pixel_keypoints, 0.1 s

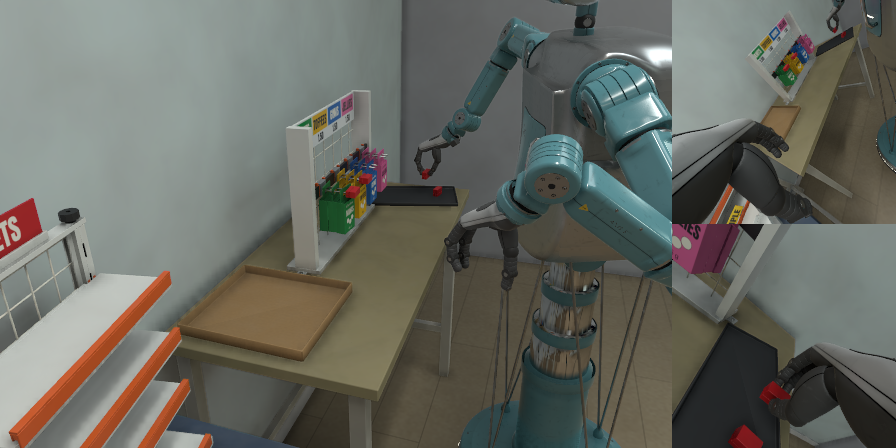R 305 -177 1902, -4 88 47, -85 -28 45, 12, tips 15 33 124, 24 60 126, 7 61 125. L 228 74 879, 3 91 40, 63 29 -72, 70, tips 15 -4 125, 24 -89 126, 7 -90 126. Base. Camera 703, -4 -91 -40

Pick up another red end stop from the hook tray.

R596365471588417478583412475t501514496i499493498m499494497 L651462500670586498621554502t500500500i500500500m500500500 B500500500
